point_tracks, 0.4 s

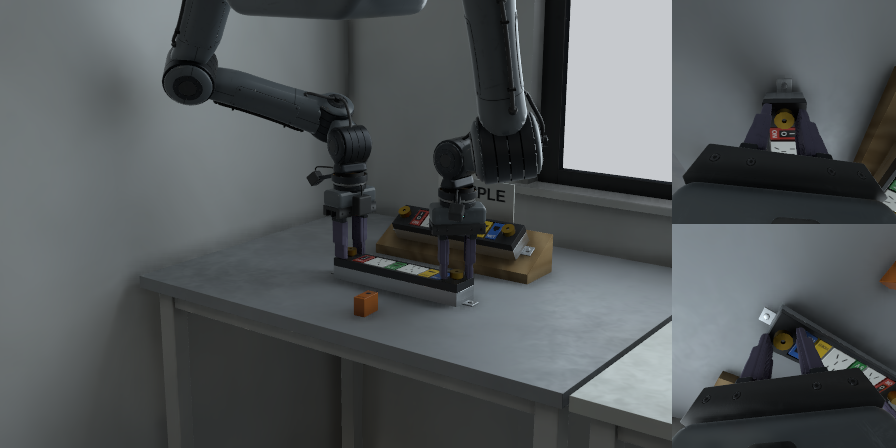R 218 84 1832, 1 96 26, -100 2 -4, 35. L 28 50 1979, 1 97 25, 77 -17 62, 35. Base. Camera 611, -1 -97 -26
0: (456.5, 205.1, 1.800)
1: (470.2, 269.0, 1.833)
2: (440.1, 269.7, 1.831)
10: (348.7, 188.5, 1.949)
11: (359.8, 245.8, 1.996)
12: (338.4, 251.1, 1.962)
base: (0.000, 0.000, 0.000)

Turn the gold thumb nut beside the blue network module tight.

0: (457.1, 205.0, 1.801)
1: (463.3, 265.8, 1.853)
2: (447.4, 273.1, 1.811)
10: (349.0, 188.7, 1.948)
11: (349.3, 244.6, 2.006)
12: (349.8, 252.5, 1.952)
